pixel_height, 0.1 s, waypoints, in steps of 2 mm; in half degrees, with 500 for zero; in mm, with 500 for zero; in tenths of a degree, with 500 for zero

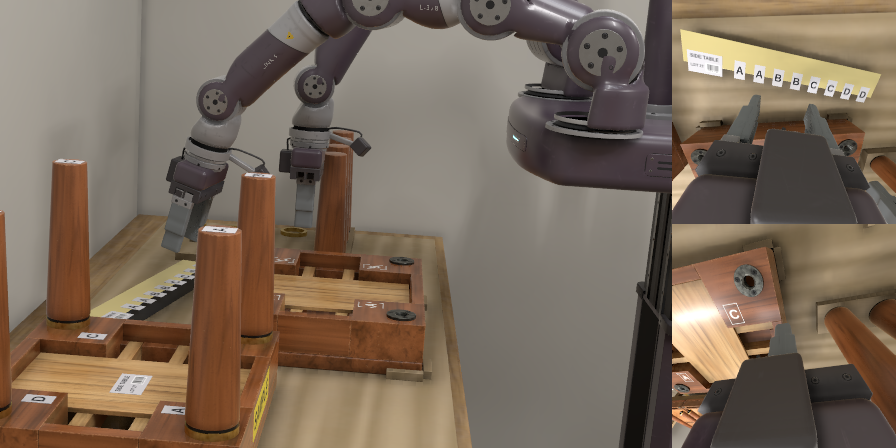R -28 415 1814, -2 100 -5, 6 5 100, 0. L -208 416 1656, -24 97 8, 28 -1 96, 64. Base. Camera 1391, 1 22 97, 100 -6 0

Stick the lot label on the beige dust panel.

R301220487500500500501 L180236486499499499500 B500499500
